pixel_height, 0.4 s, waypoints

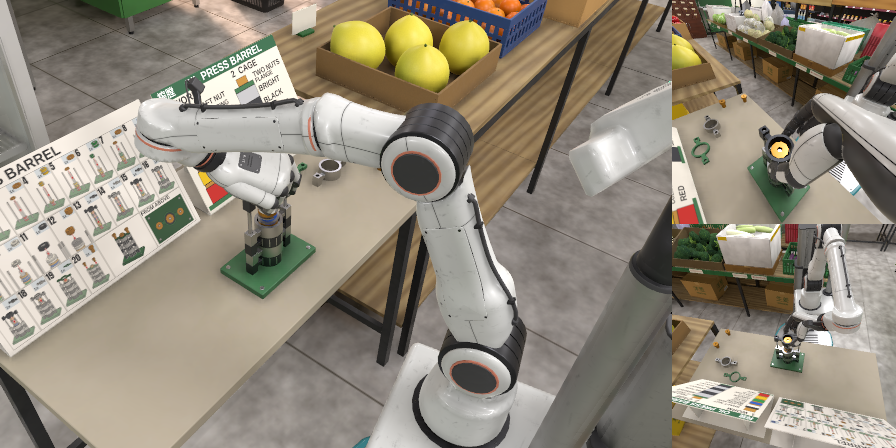R -89 748 919, 2 87 49, 100 2 -8, 32, tips 22 29 176, 22 101 178, 9 64 89, -14 61 79, -31 59 72. Base. Camera 959, 4 67 74, 100 -6 0

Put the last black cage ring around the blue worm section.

R267192201500500500485t503529493i503472493m500499500r500500500l501500500 B500500500
